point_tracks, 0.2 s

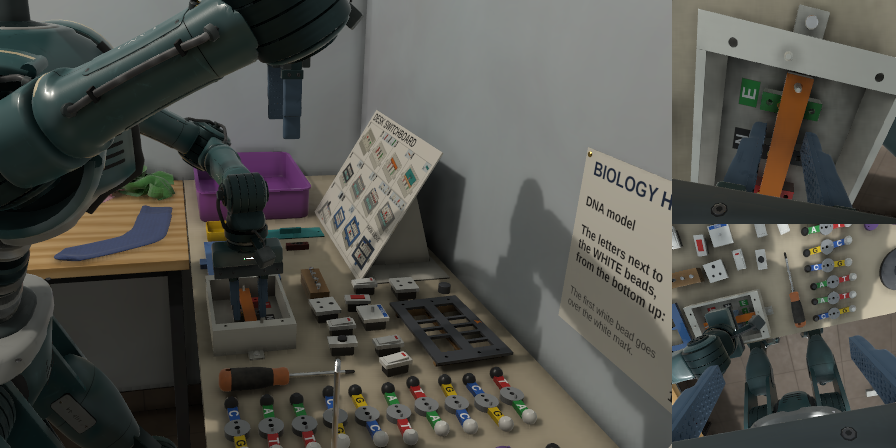R -69 -138 850, -4 94 35, 24 35 -90, 110. L -146 145 1096, -1 93 36, -97 7 -22, 32. Base. Camera 562, 4 -94 -35
0: (282.9, 22.5, 0.808)
1: (274.3, 108.6, 0.909)
2: (291.2, 128.9, 0.792)
10: (245.8, 243.7, 1.053)
11: (233.0, 310.6, 1.091)
12: (263.7, 307.5, 1.102)
base: (0.000, 0.000, 0.000)

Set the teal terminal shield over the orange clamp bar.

10: (245.5, 223.7, 1.043)
11: (232.5, 291.9, 1.081)
12: (263.5, 288.9, 1.092)
